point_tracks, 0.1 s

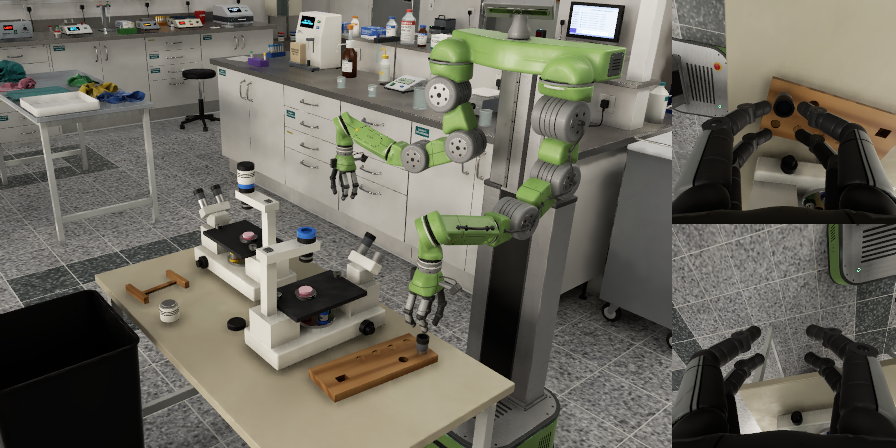R 28 -112 2348, -2 92 39, 45 36 -82, 50, tips 19 -33 147, 18 33 146, -18 33 146, -18 -33 146. L 223 245 1630, -2 92 39, -67 28 -69, 28, tips 18 22 147, 18 -22 147, -18 -22 146, -18 22 147. Base. Camera 976, 2 -92 -39
0: (343.5, 160.3, 2.301)
1: (338.4, 189.0, 2.376)
2: (347.2, 195.1, 2.319)
3: (0.019, -0.033, 0.147)
4: (0.018, 0.033, 0.146)
5: (-0.018, 0.033, 0.146)
6: (-0.018, -0.033, 0.146)
10: (427.1, 278.2, 1.583)
11: (417.8, 324.0, 1.614)
12: (428.7, 316.7, 1.647)
13: (0.018, 0.022, 0.147)
14: (0.018, -0.022, 0.147)
15: (-0.018, -0.022, 0.146)
16: (-0.018, 0.022, 0.147)
base: (0.000, 0.000, 0.000)

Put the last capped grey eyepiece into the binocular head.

0: (343.4, 160.4, 2.300)
1: (338.3, 189.0, 2.376)
2: (347.2, 195.2, 2.319)
10: (426.4, 286.0, 1.591)
11: (417.1, 331.4, 1.622)
12: (428.1, 324.1, 1.655)
